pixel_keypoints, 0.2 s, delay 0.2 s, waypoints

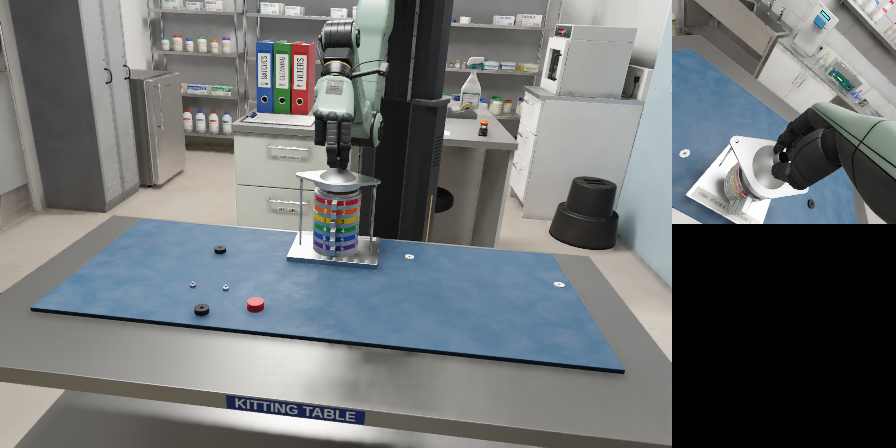R 6 -137 1071, -4 92 38, -11 38 -92, 13, tips 20 39 149, 31 71 150, 8 72 149, -13 52 67. Base. Camera 510, 4 -92 -38

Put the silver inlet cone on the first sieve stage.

R505321504503405499501409509t503520494i499490497m500494497r500499500 B500500500
